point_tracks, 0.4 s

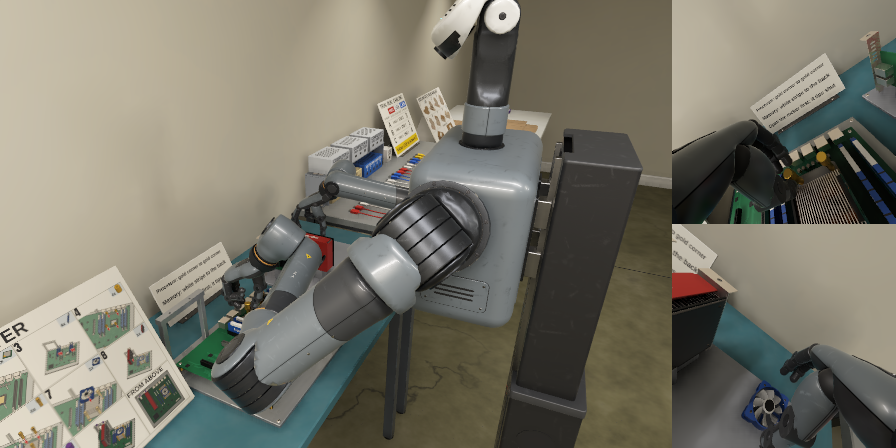R -83 16 1480, 0 91 42, -89 -19 41, 76, tips 17 0 123, 28 93 125, 6 93 125, -13 41 67. L -205 179 1076, 0 90 43, 95 13 -27, 18, tips 17 -29 123, 25 -64 124, 6 -64 124, -13 -40 67. Base. Camera 702, 0 -90 -43
0: (307.8, 192.6, 1.430)
1: (322.1, 231.0, 1.461)
2: (295.8, 225.2, 1.500)
3: (0.017, 0.000, 0.123)
4: (0.028, 0.093, 0.125)
5: (0.006, 0.093, 0.125)
6: (-0.013, 0.041, 0.067)
10: (241.4, 255.2, 1.024)
11: (253.5, 302.3, 1.070)
12: (238.4, 299.4, 1.081)
13: (0.017, -0.029, 0.123)
14: (0.025, -0.064, 0.124)
15: (0.006, -0.064, 0.124)
16: (-0.013, -0.040, 0.067)
base: (0.000, 0.000, 0.000)

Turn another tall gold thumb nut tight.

0: (307.8, 192.6, 1.430)
1: (322.1, 231.0, 1.461)
2: (295.7, 225.2, 1.500)
3: (0.016, 0.000, 0.124)
10: (242.0, 253.8, 1.026)
11: (254.3, 298.2, 1.082)
12: (237.5, 301.1, 1.071)
